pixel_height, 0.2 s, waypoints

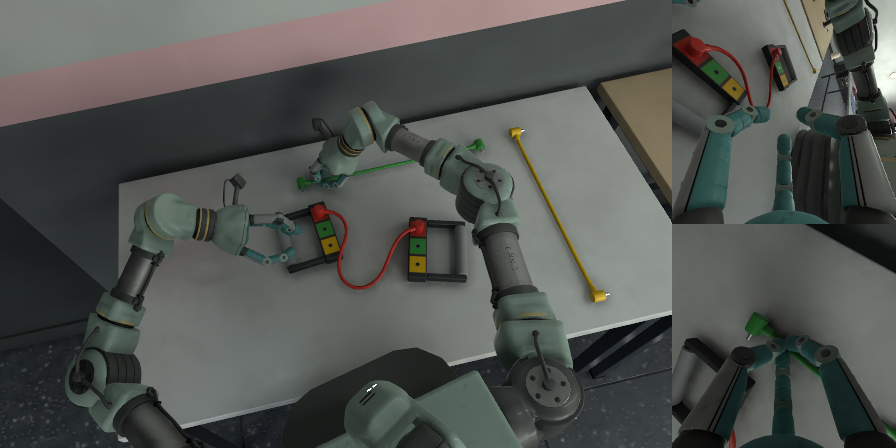R -105 1026 723, -48 87 7, 85 45 27, 0, tips 0 -5 147, 9 4 148, -9 3 148. L -147 872 478, 88 48 7, 47 -88 9, 35, tips 0 25 146, 22 -13 146, -22 -12 147. Base. Camera 1044, -6 86 50, 100 7 0

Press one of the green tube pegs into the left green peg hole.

R320177018500500500499t500510494i484491491m515493492 L290236171500500500500t500500500i500500500m501500499 B500500500
